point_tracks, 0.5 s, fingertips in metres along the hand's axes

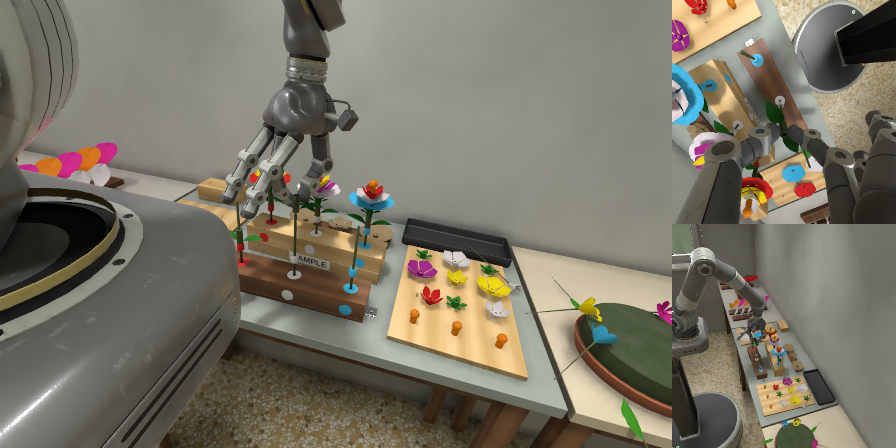R -67 -55 553, -13 89 44, -71 23 -67, 8, tips 0 -17 176, 30 110 168, 0 14 179, -30 110 168. Base. Camera 451, 8 -87 -49
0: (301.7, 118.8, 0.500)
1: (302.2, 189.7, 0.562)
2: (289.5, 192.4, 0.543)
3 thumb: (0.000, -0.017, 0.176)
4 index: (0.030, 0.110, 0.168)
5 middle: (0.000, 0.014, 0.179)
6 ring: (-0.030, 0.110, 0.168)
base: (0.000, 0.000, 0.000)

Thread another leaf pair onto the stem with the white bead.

0: (300.9, 137.9, 0.513)
1: (300.0, 205.4, 0.573)
2: (291.1, 207.7, 0.560)
3 thumb: (0.000, -0.013, 0.175)
5 middle: (0.000, 0.009, 0.176)
6 ring: (-0.030, 0.111, 0.167)
